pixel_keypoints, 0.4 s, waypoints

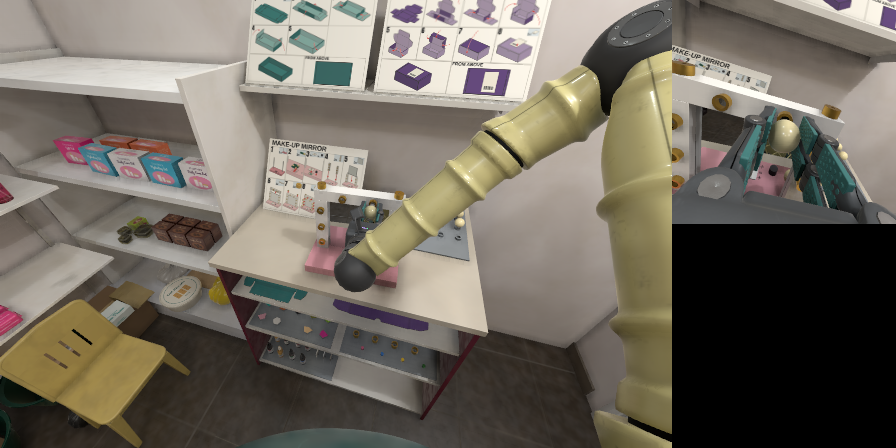R 95 -30 718, 24 -54 81, 97 16 -19, 32. Base. Camera 677, 0 -78 -63

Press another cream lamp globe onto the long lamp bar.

R527519507530481502537482510 B500500500
